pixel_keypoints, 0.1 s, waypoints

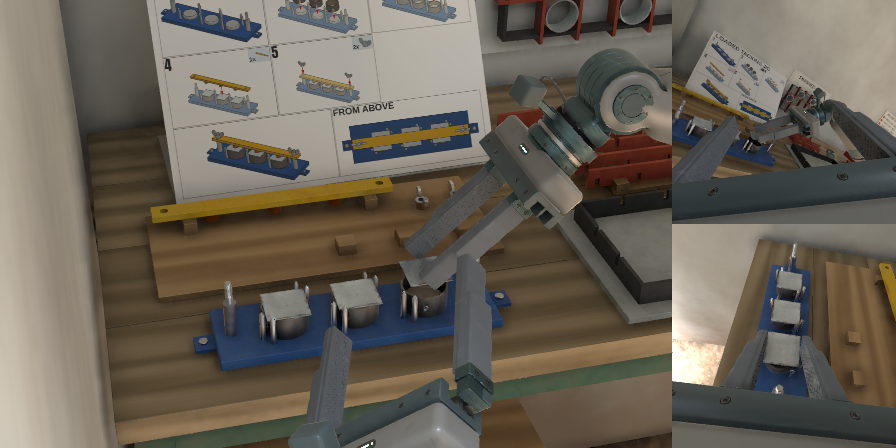R 95 37 1171, -72 65 22, -23 -53 82, 45. L 53 70 900, 11 -65 75, 74 -45 -50, 128. Base. Camera 740, -1 -84 -54

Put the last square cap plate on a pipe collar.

R675441501597579502580530499 L554804500638570500497682500 B500500500
